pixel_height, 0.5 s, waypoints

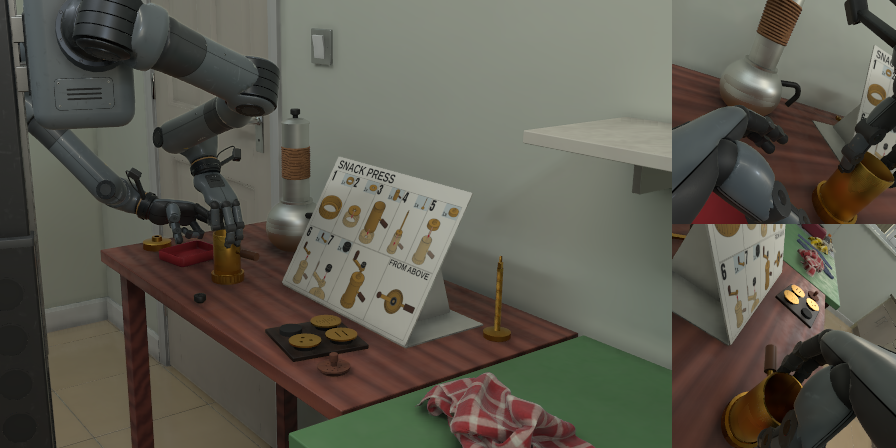R -233 519 1791, 0 100 0, 48 0 -88, 58, tips 17 9 123, 27 82 124, 6 84 124, -13 40 66. L -305 543 1890, 54 47 -70, -79 0 -61, 90, tips 17 7 124, 28 -99 125, 6 -100 125, -13 -40 66. Base. Camera 616, 0 27 96, 100 0 0

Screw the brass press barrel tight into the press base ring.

R225235096500507500480t501514499i499492500m500492500r500500499 L199233073500500500499t500500500i500500500m500500500r500500499 B500500500
